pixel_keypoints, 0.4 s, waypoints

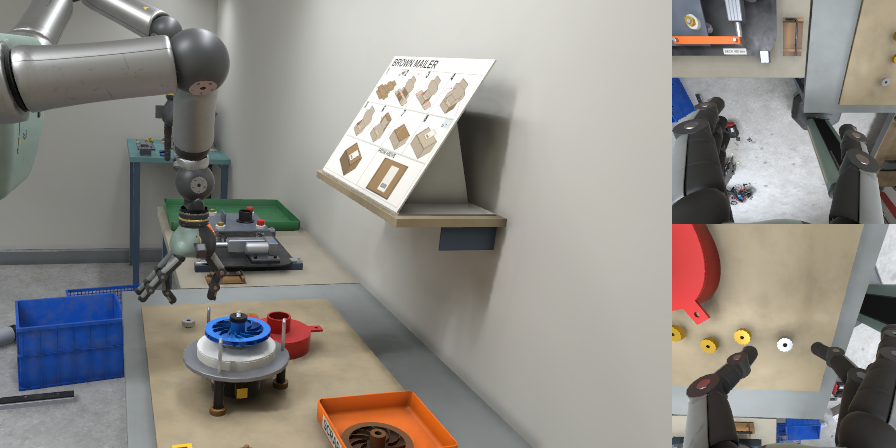R -294 144 1346, -7 97 23, -90 4 -44, 62, tips 0 -41 145, 23 102 130, 0 39 146, -23 101 131. L -395 -160 1638, -8 97 23, 24 24 -94, 126, tips 0 76 145, 23 -74 147, 0 -74 147, -23 -74 147. Base. Camera 572, 8 -97 -23

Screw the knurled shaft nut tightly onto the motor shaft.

R354535523371612529332622516t500500500i500500500m500500500r500503497 L342330499342410499341396499 B500500500
